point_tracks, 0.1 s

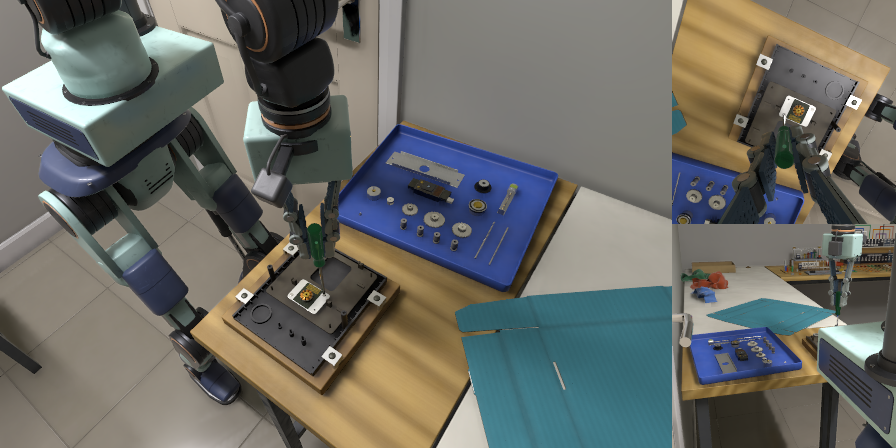R -24 20 546, 6 66 75, -100 7 2, 16. Base. Camera 585, -6 -65 -75
0: (303.6, 165.0, 0.456)
1: (329.8, 238.6, 0.545)
2: (300.2, 240.6, 0.546)
base: (0.000, 0.000, 0.000)

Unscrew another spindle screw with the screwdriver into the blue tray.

0: (303.1, 166.7, 0.457)
1: (322.0, 237.0, 0.550)
2: (307.9, 244.3, 0.544)
